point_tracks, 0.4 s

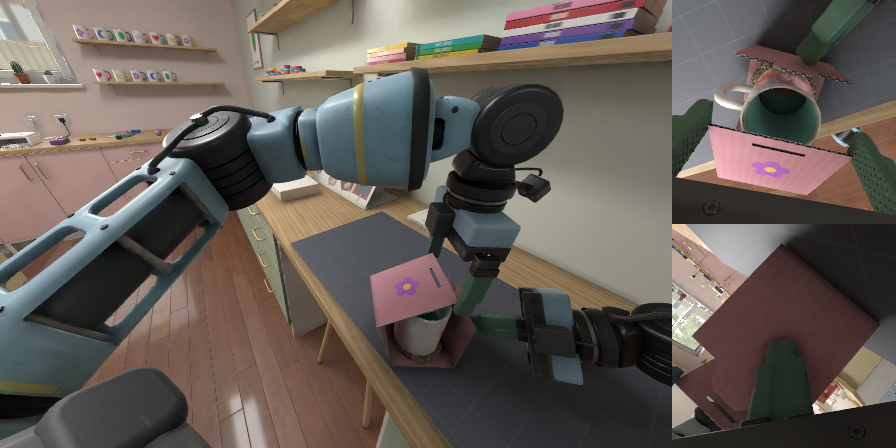R 216 160 366, -84 10 53, 5 99 -11, 0. L 166 76 336, 0 85 53, -3 53 -85, 104. Base. Camera 1262, 0 -85 -52
0: (569.2, 332.5, 0.303)
1: (466.2, 314.6, 0.367)
2: (467.6, 327.3, 0.365)
10: (471.7, 201.5, 0.272)
11: (465.1, 308.7, 0.283)
12: (431.6, 247.9, 0.388)
base: (0.000, 0.000, 0.000)

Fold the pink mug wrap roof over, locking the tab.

0: (569.3, 332.4, 0.303)
1: (466.2, 314.5, 0.367)
2: (467.6, 327.3, 0.365)
10: (469.0, 214.9, 0.282)
11: (462.9, 317.7, 0.293)
12: (431.2, 256.7, 0.397)
